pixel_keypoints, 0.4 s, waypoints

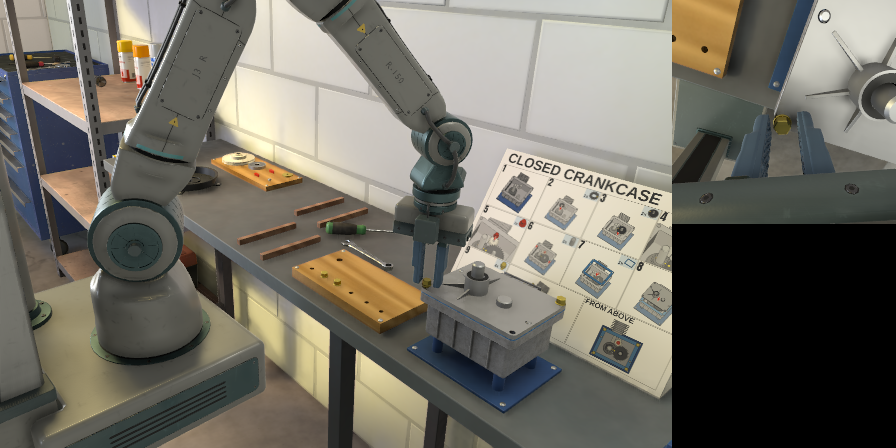R 145 82 907, -2 91 41, 90 19 -39, 21. Base. Camera 582, 2 -91 -40

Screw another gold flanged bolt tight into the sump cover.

R597471500579580482601573518 B500500500
